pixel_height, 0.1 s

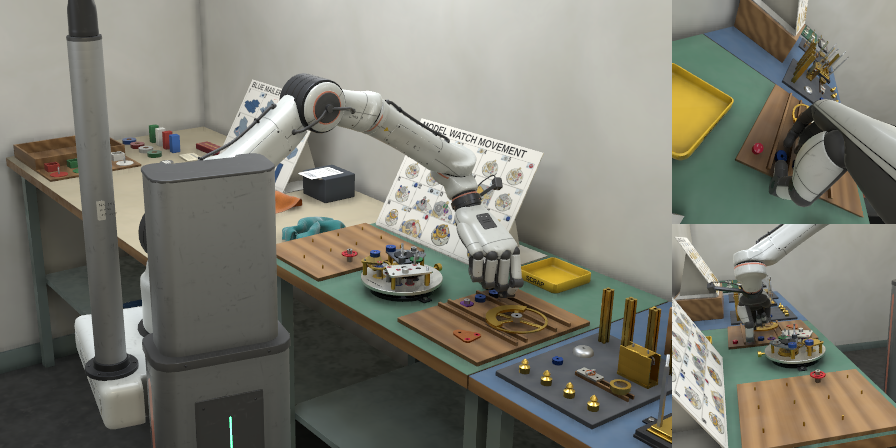R 337 856 1950, 0 100 0, 50 0 -87, 15, tips 25 41 155, 25 92 157, 9 62 104, -14 57 90, -30 56 84. Base. Camera 872, 0 34 94, 100 0 0

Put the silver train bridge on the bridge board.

R492284038500501500500t500499500i500500500m500500501r500500502l500500501 B500500500
